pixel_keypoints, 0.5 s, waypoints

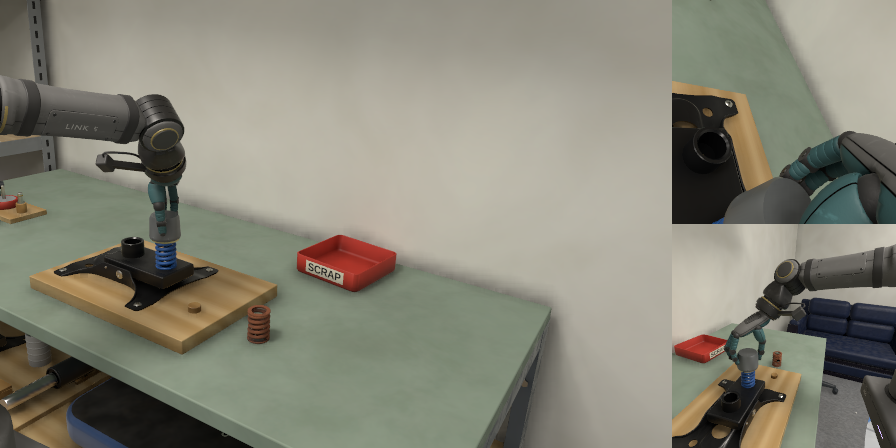R -290 -1 992, -7 94 33, -9 -33 94, 40, tips 10 12 104, 18 63 105, 3 66 105. Base. Camera 493, 7 -94 -34

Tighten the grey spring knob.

R328393499317501515342493488t507529493i499481495m501490498 B500500500
